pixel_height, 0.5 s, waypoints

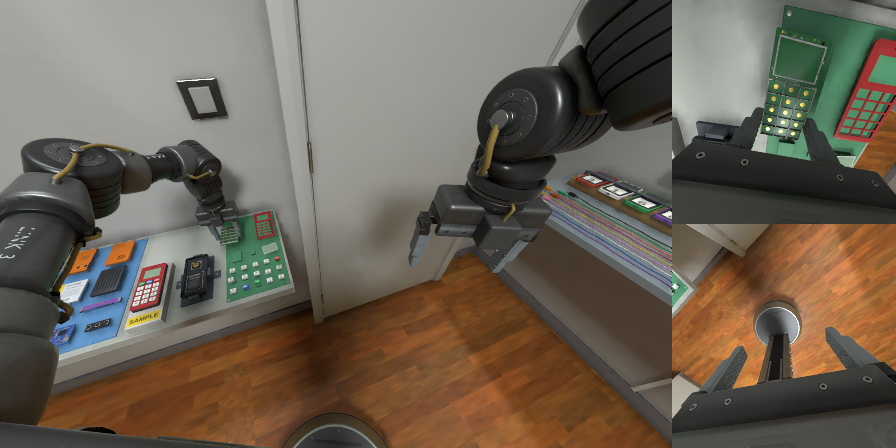R 180 274 208, 0 100 0, 100 0 -7, 110. L -369 554 531, 0 100 0, 96 0 28, 57. Camera 594, 0 69 72, 100 0 0

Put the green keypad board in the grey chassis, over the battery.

R454260320500500500500 L202259056500496500490
